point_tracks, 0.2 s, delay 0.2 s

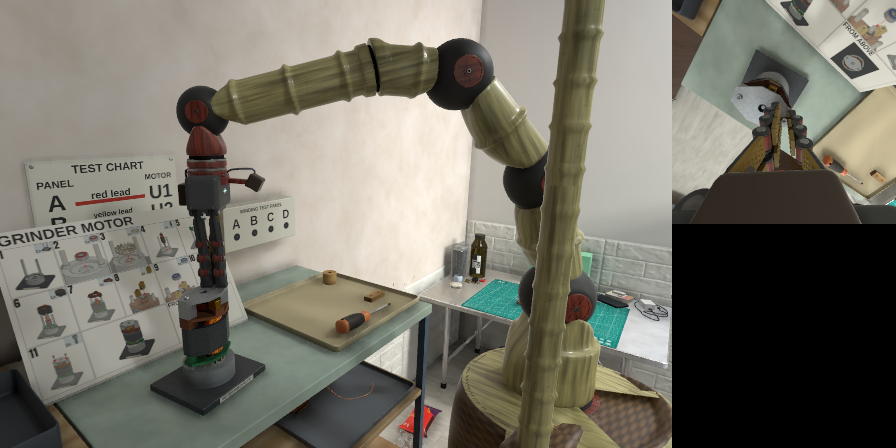R -213 90 732, 0 97 23, -2 -23 97, 8. Camera 440, 0 -97 -22
0: (209.4, 207.3, 0.704)
1: (212.1, 277.0, 0.718)
2: (216.2, 271.6, 0.745)

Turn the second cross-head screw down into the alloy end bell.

0: (211.5, 207.3, 0.709)
1: (210.6, 274.8, 0.731)
2: (221.7, 272.6, 0.742)
